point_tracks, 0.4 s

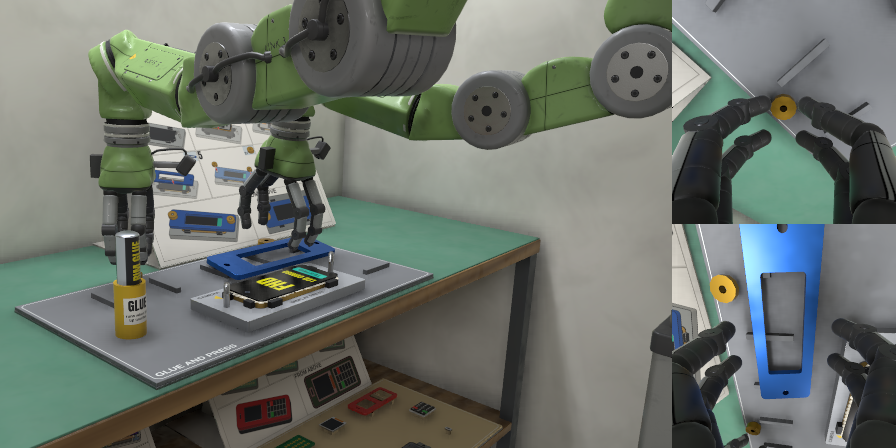R -91 8 1100, -14 94 31, 76 30 -58, 86, tips 18 -51 146, 18 51 147, -18 51 147, -18 -51 147. L -288 37 981, -4 97 24, 12 24 -96, 23, tips 18 20 147, 18 -20 146, -18 -20 146, -18 20 147. Base. Camera 1192, 4 -97 -24
0: (285.9, 153.9, 1.063)
1: (253.7, 217.8, 1.131)
2: (301.4, 238.6, 1.070)
3: (0.018, -0.051, 0.146)
4: (0.018, 0.051, 0.147)
5: (-0.018, 0.051, 0.147)
6: (-0.018, -0.051, 0.147)
10: (127.1, 164.5, 0.953)
11: (127.1, 253.6, 0.961)
12: (132.2, 245.1, 1.002)
13: (0.018, 0.020, 0.147)
14: (0.018, -0.020, 0.146)
15: (-0.018, -0.020, 0.146)
16: (-0.018, 0.020, 0.147)
base: (0.000, 0.000, 0.000)

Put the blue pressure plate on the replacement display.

0: (282.3, 159.0, 1.061)
1: (250.1, 222.7, 1.129)
2: (297.9, 243.9, 1.067)
10: (127.1, 164.7, 0.952)
11: (128.9, 253.7, 0.961)
12: (130.7, 245.0, 1.002)
14: (0.018, -0.020, 0.147)
